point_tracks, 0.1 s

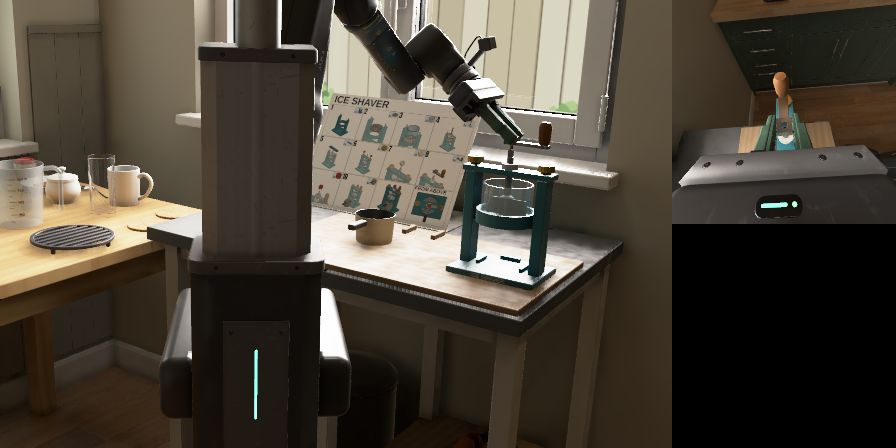R 316 -160 1468, 62 74 -25, -56 20 -80, 21. Base. Camera 505, 3 -96 -27
0: (466.8, 87.1, 1.499)
1: (515.9, 132.5, 1.485)
2: (506.9, 135.0, 1.452)
base: (0.000, 0.000, 0.000)

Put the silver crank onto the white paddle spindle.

0: (466.2, 90.5, 1.500)
1: (513.1, 136.4, 1.477)
2: (508.5, 137.8, 1.461)
